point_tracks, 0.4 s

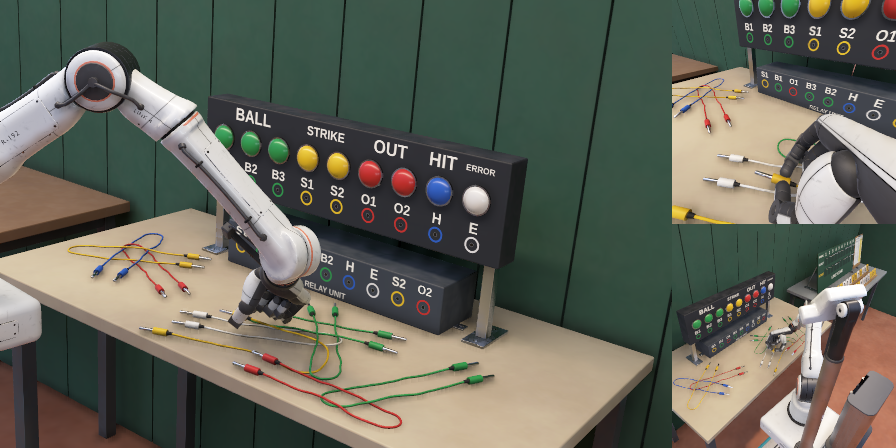R -183 184 1755, -54 72 43, 37 -26 89, 0, tips 25 51 154, 26 78 156, 9 64 89, -14 61 79, -31 60 72. Base. Camera 755, 7 -95 -30
0: (271.9, 275.4, 1.703)
1: (237.6, 320.7, 1.746)
2: (242.4, 317.0, 1.764)
3: (0.025, 0.051, 0.154)
4: (0.026, 0.078, 0.156)
5: (0.009, 0.064, 0.089)
6: (-0.014, 0.061, 0.079)
7: (-0.031, 0.060, 0.072)
base: (0.000, 0.000, 0.000)

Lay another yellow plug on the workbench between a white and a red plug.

0: (265.0, 295.1, 1.683)
1: (229.0, 342.0, 1.719)
2: (233.0, 337.8, 1.738)
3: (0.028, 0.064, 0.148)
4: (0.029, 0.063, 0.148)
6: (-0.015, 0.061, 0.079)
